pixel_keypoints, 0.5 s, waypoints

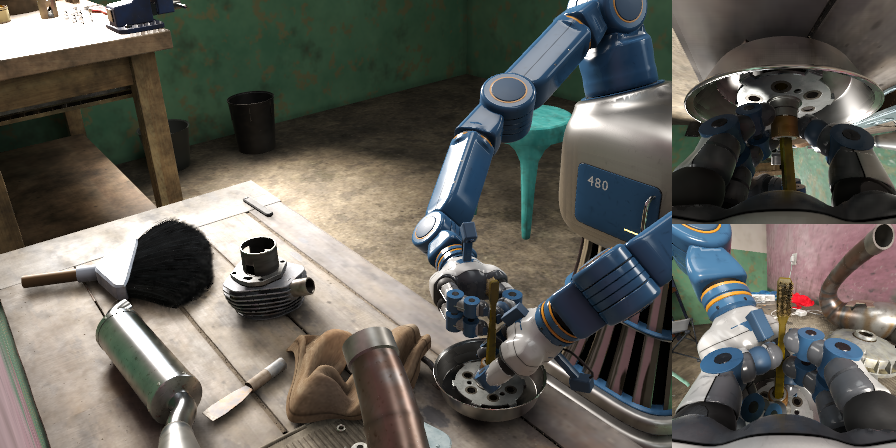R 197 119 901, 14 43 -89, -99 13 -9, 0, tips 0 -13 109, 15 9 113, -15 10 112. L 211 190 922, -48 56 68, -55 41 -73, 16, tips 0 23 115, 15 -17 116, -15 -15 117. Camera 649, -8 -89 -44

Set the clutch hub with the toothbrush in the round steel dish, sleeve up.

R621567500660631501636636499t500493500i500510499m500509498 L718648499653715505659702493t500489494i496512493m503505497
